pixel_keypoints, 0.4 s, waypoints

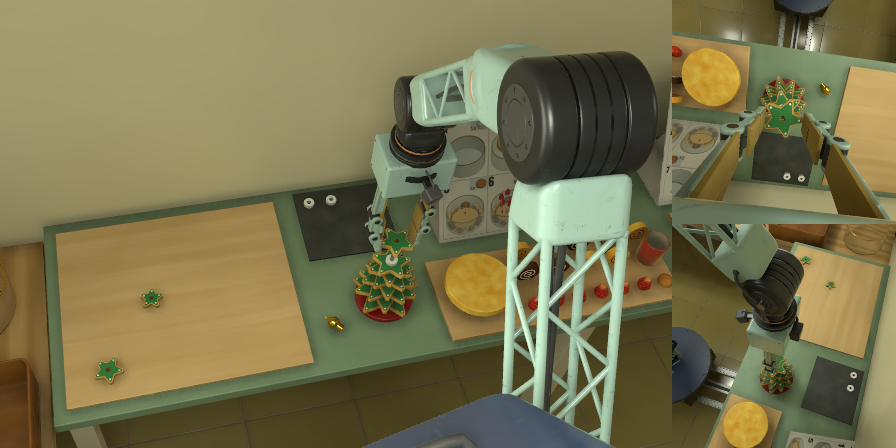R 111 19 1507, -8 60 80, -97 15 -20, 60. Base. Camera 1424, 8 -60 -80

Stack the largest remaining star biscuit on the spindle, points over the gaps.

R564478527573531525536540526 B500500500
